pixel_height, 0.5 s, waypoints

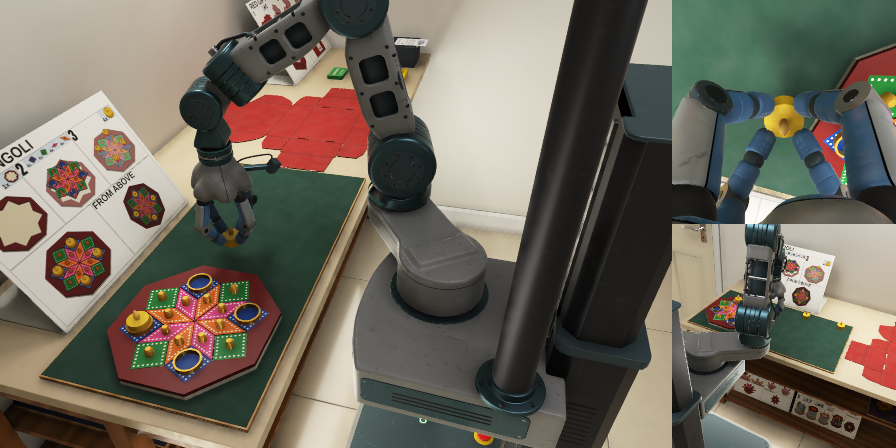R -224 589 793, 0 100 1, -61 0 -79, 31, tips 0 -25 157, 25 0 157, 0 25 157, -25 0 157. Base. Camera 665, -2 59 81, 100 4 0

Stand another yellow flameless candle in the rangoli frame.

R238272076499500499485t500507497i487500494m500489495r513500494 B500500500
